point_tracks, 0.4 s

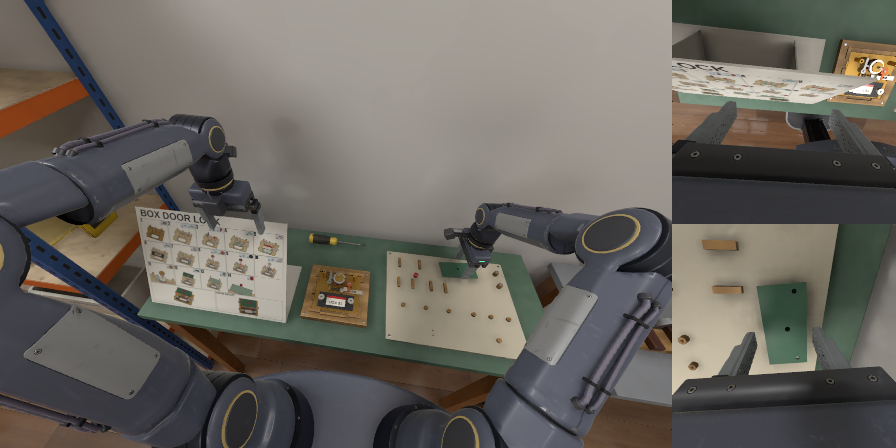R 401 132 797, 0 67 74, 4 -74 67, 66. L -234 4 586, 0 67 74, 99 11 -10, 110. Base. Camera 1590, 0 -67 -74
0: (476.7, 241.1, 0.709)
1: (465.1, 276.2, 0.769)
2: (457.1, 253.3, 0.826)
10: (217.5, 184.3, 0.497)
11: (262.0, 227.5, 0.580)
12: (209.2, 221.6, 0.593)
base: (0.000, 0.000, 0.000)

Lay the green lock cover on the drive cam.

0: (473.7, 244.7, 0.724)
1: (462.5, 278.9, 0.784)
2: (454.9, 256.2, 0.842)
10: (217.5, 184.3, 0.497)
11: (262.1, 227.5, 0.580)
12: (209.3, 221.6, 0.593)
